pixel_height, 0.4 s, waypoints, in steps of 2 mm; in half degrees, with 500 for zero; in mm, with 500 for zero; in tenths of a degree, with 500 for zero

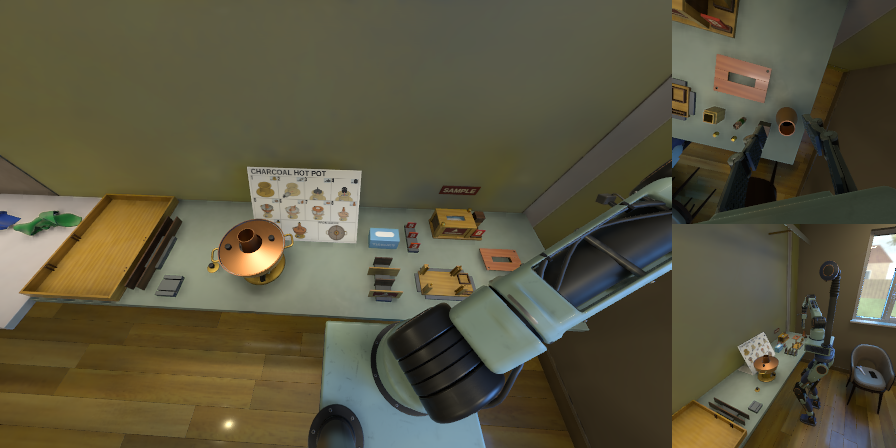R 712 599 310, -1 100 0, 89 1 45, 64. Base. Camera 1493, 0 81 58, 100 0 0

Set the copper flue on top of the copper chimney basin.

R577258440500499499500
